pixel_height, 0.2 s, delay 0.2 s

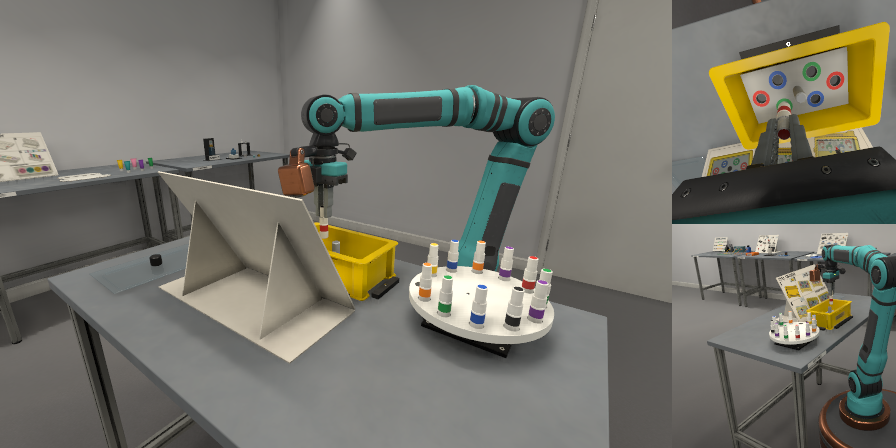R -30 229 796, 1 100 -1, 80 -1 -60, 15. Camera 386, 0 31 95, 100 0 0

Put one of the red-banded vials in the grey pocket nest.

R309227103501500501485
